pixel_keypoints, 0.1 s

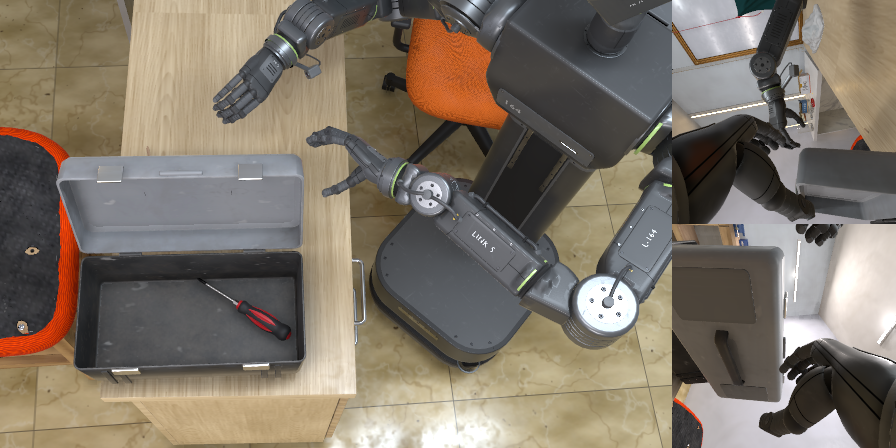R -186 -202 1384, -81 45 37, -2 62 -79, 51, tips 12 8 104, 18 71 105, 3 71 105, -11 71 102, -23 73 92. L -22 -94 1313, -90 26 36, 22 97 -13, 72, tips 13 3 104, 18 -81 105, 3 -82 105, -10 -82 102, -23 -80 89. Camera 1508, 6 -38 -92

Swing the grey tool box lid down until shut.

R445262526395296528389329526t500500500i500500500m500501500r500500500l500499500 L545377517485450507475369517t500500500i500499500m500500500r500500500l500500500
